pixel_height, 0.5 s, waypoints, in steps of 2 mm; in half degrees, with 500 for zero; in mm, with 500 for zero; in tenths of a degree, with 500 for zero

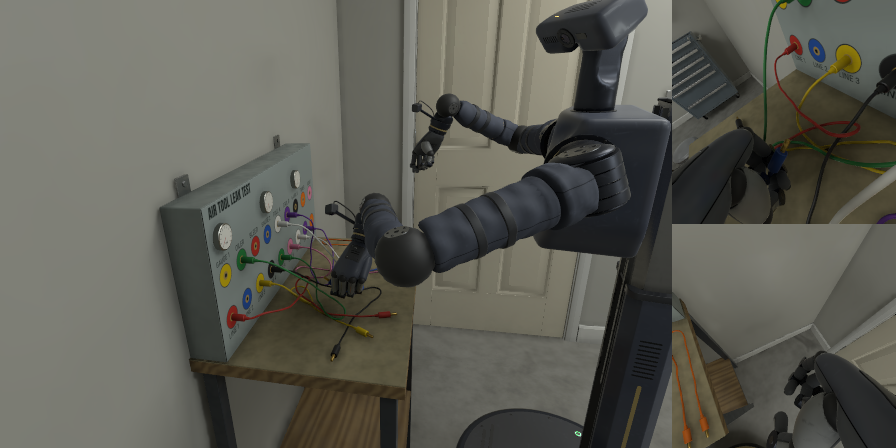R 261 320 1298, -14 85 -50, -40 42 82, 11, tips 17 28 106, 17 66 108, 6 43 74, -10 40 66, -22 39 60. L -14 489 823, -18 98 11, 41 -3 91, 0, tips 12 -51 102, 21 -39 101, 7 -45 62, -10 -43 56, -22 -42 50. Base. Camera 1369, -2 35 94, 100 5 0

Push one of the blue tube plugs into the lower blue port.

R420172525500500500499t500500500i500500500m500500500l500500500 L340305429497501500500t511481483i504514486m500500500r500500500l500500500 B500500500
